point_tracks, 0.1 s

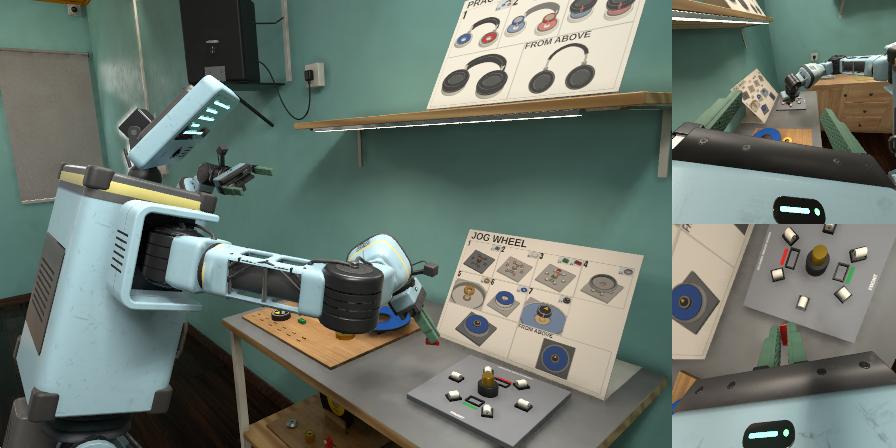R 214 244 1018, 54 84 -1, -31 19 -93, 11. L -229 -120 1310, 76 15 -64, -61 51 -60, 110. Base. Camera 538, -5 -98 -19
0: (402.5, 288.0, 1.019)
1: (432.7, 331.0, 1.033)
2: (431.1, 336.8, 1.004)
10: (228.3, 176.8, 1.387)
11: (237.2, 191.4, 1.271)
12: (270.1, 170.4, 1.350)
base: (0.000, 0.000, 0.000)

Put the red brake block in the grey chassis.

0: (420.5, 290.2, 1.009)
1: (450.9, 336.5, 1.008)
2: (448.7, 340.2, 0.990)
10: (228.3, 176.8, 1.387)
11: (237.2, 191.4, 1.271)
12: (270.0, 170.3, 1.349)
